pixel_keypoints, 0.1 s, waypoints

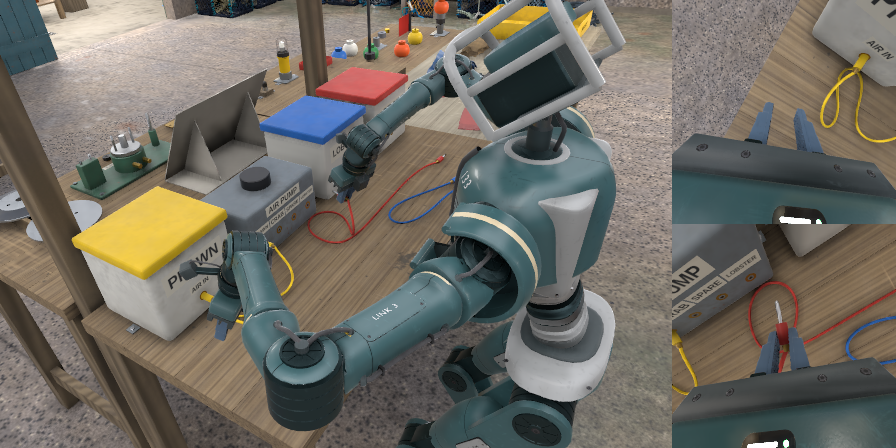R 22 -73 1303, -19 55 81, 77 -42 47, 14. L -207 191 936, -30 71 64, 24 -59 77, 30. Base. Camera 816, -7 -81 -58

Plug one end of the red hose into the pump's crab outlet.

R507431474492479475497474472 L400590501395635501384665501 B500500499
